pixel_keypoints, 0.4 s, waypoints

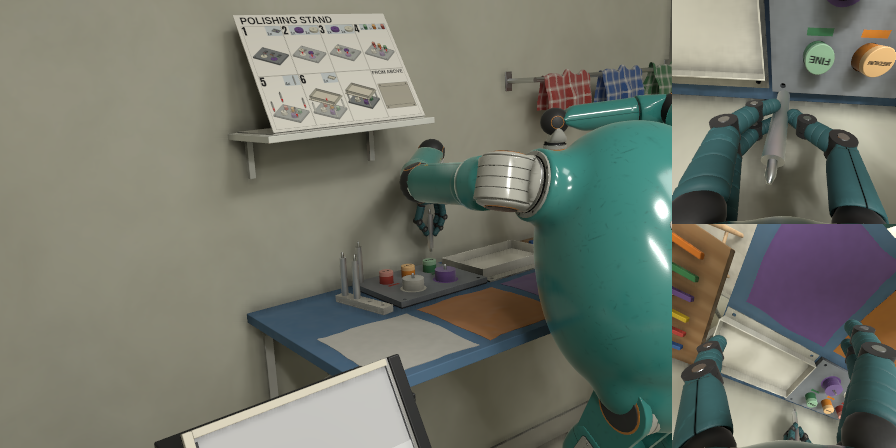R 587 -39 1759, 7 98 21, -39 22 -89, 126, tips 0 -75 146, 12 74 147, -12 74 147. L 269 19 1889, 3 92 38, -85 22 -48, 6, tips 0 11 145, 12 -12 147, -12 -13 146. Base. Camera 558, -7 -97 -21

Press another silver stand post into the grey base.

R716411500 L592460506588518507593516505t500476486i500521490m500520490 B500500500
